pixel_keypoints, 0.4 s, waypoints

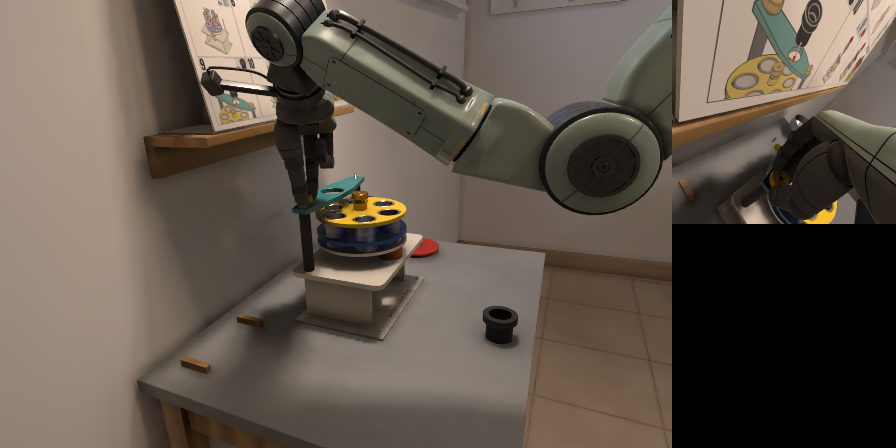R -51 -50 677, 6 93 37, 7 -38 92, 18, tips 19 36 148, 31 74 150, 8 73 150, -13 51 68. Camera 397, -6 -94 -32

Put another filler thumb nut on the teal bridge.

R459330499465455496468442502t500499500i500501500m500501500r500499500
